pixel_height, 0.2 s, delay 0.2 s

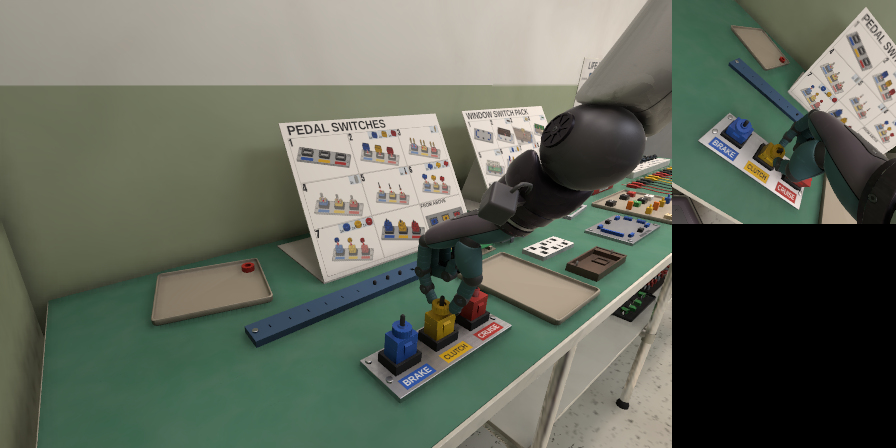R 139 259 396, 0 100 -1, -66 0 75, 8, tips 14 31 124, 16 63 125, 6 45 70, -10 42 62, -21 41 56. Base. Camera 330, 0 36 93, 100 0 0

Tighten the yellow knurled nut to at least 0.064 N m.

R443299071500500500506t503496500i498505500m500500500r500500500l500500500
